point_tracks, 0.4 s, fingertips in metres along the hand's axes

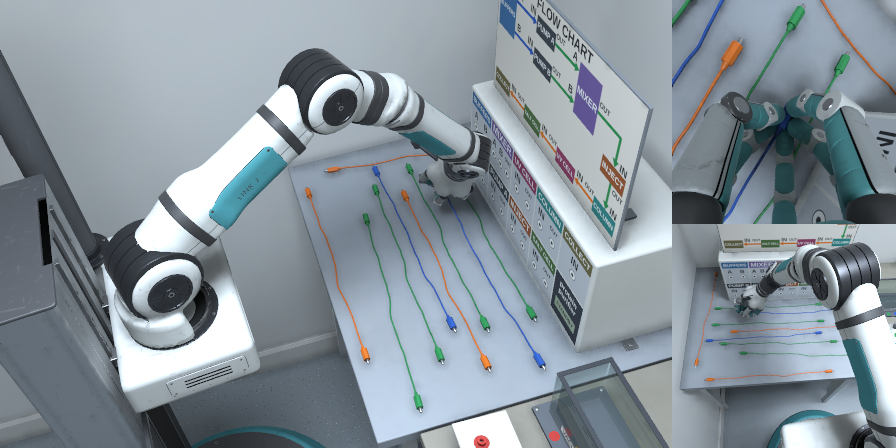R 232 -87 1602, -7 17 98, 100 6 6, 10, tips 0 -12 144, 17 -6 146, 7 9 143, -8 12 144, -13 -5 145. Camera 1170, -10 -69 -72
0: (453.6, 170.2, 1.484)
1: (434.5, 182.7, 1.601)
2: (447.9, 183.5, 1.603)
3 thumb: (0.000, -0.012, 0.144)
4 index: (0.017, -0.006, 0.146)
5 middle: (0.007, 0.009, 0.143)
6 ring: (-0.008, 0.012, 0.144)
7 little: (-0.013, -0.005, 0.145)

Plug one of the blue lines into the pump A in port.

0: (446.9, 167.2, 1.469)
1: (438.3, 181.3, 1.588)
2: (447.4, 183.5, 1.585)
3 thumb: (0.000, -0.012, 0.143)
4 index: (0.009, -0.003, 0.142)
5 middle: (0.005, 0.007, 0.142)
6 ring: (-0.005, 0.007, 0.141)
7 little: (-0.008, -0.002, 0.142)
